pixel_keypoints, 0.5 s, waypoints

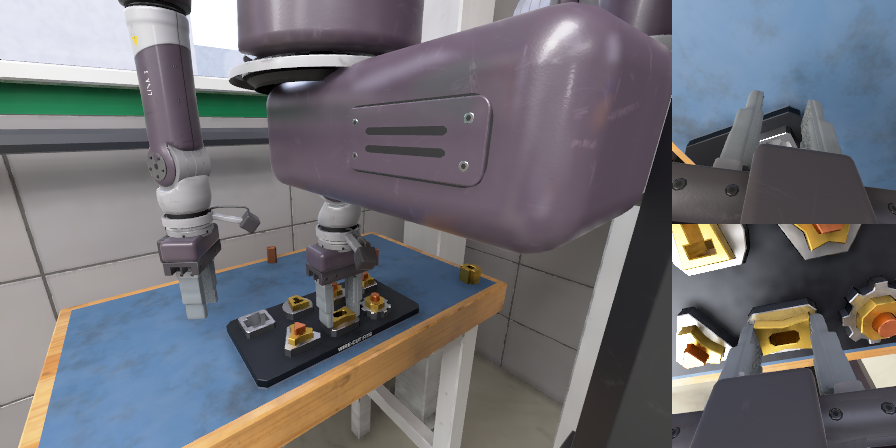R 7 148 513, 2 96 29, 83 -18 54, 44. L -216 128 496, 1 95 30, -2 -30 95, 35. Base. Camera 1134, -1 -96 -29

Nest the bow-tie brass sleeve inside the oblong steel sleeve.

R502530500483642493521619507 L355512500 B500500500
